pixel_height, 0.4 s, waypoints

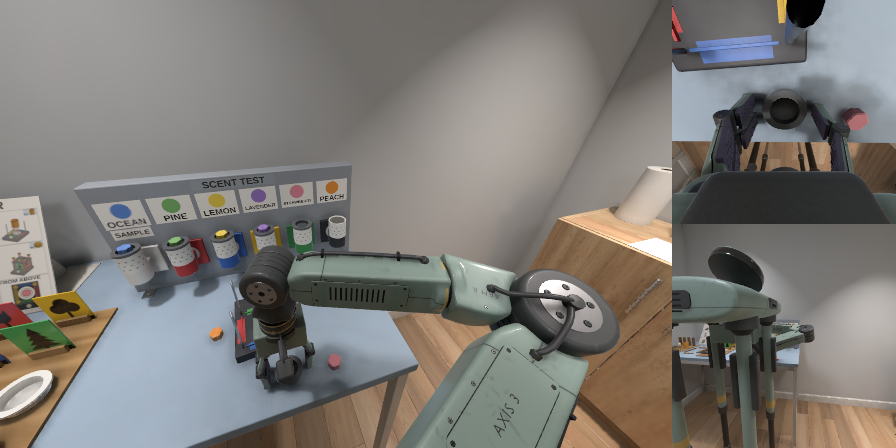R -97 479 245, 0 100 -1, 95 0 30, 72. Base. Camera 500, 0 51 86, 100 0 0

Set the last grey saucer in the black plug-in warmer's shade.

R287366020502500501481 B500500500
